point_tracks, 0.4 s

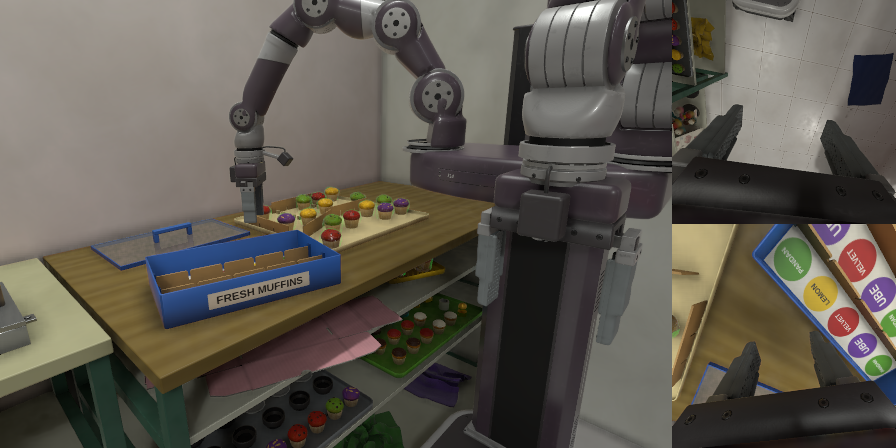R -195 -25 977, 2 96 28, -5 28 -96, 60. L 194 77 384, 2 96 28, 72 18 -67, 94. Base. Camera 358, -2 -96 -28
0: (249.4, 162.3, 0.943)
1: (257.1, 208.6, 1.015)
2: (248.8, 217.1, 0.938)
10: (559.6, 178.5, 0.350)
11: (613.6, 326.4, 0.346)
12: (483.5, 287.6, 0.422)
base: (0.000, 0.000, 0.000)

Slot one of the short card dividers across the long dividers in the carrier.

0: (261.3, 151.9, 1.045)
1: (274.1, 194.8, 1.112)
2: (254.3, 201.0, 1.046)
10: (559.7, 178.5, 0.350)
11: (613.7, 326.5, 0.346)
12: (483.5, 287.7, 0.422)
